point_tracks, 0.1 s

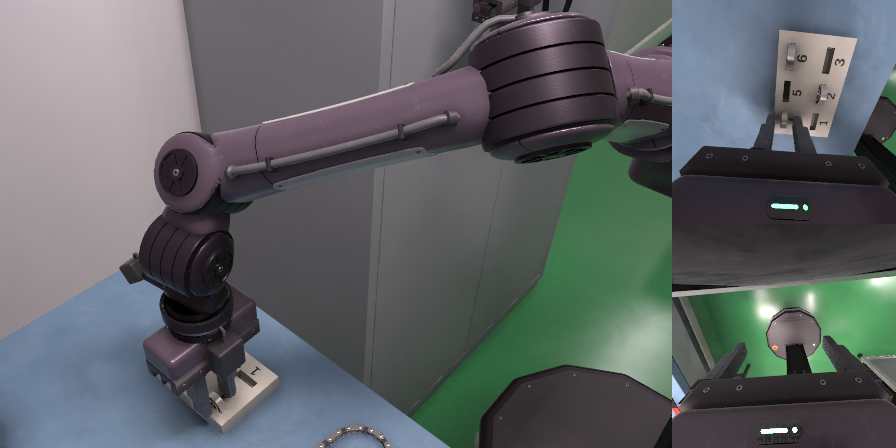R 245 -263 982, 0 77 64, 67 -47 57, 110. L -134 189 723, 0 78 63, 65 -48 59, 25. Camera 640, 1 -77 -64
0: (512.2, -33.9, 0.906)
1: (474.4, 62.0, 0.945)
2: (520.2, 34.5, 1.020)
10: (199.4, 319.4, 0.647)
11: (228.7, 381.2, 0.736)
12: (197.8, 406.8, 0.709)

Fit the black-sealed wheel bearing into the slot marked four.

0: (512.4, -33.7, 0.906)
1: (474.5, 62.1, 0.945)
2: (520.2, 34.7, 1.020)
10: (199.7, 319.4, 0.647)
11: (230.4, 379.9, 0.737)
12: (196.1, 408.2, 0.708)
